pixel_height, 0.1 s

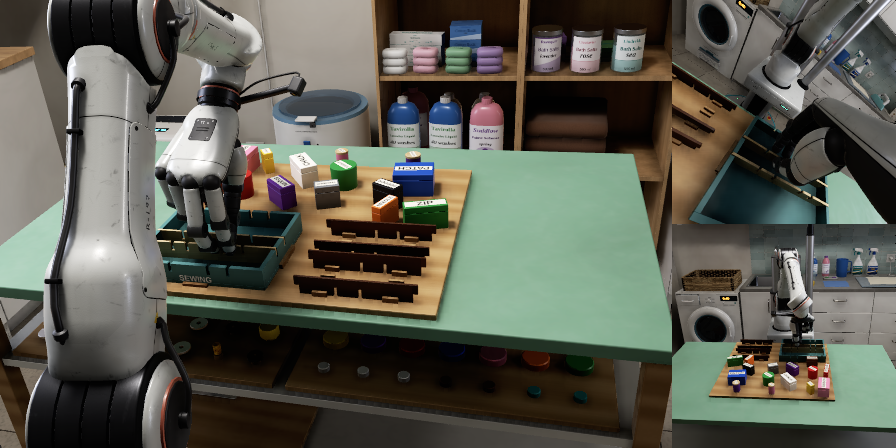R -210 503 912, -3 100 -5, -29 -6 -96, 5, tips 21 51 176, 34 77 178, 9 78 178, -14 61 79, -31 60 72. Base. Camera 559, -4 47 88, 100 8 0

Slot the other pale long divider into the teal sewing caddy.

R223226077500500500518t500492500i500511500m500509500r500495505l500498504 B500500500
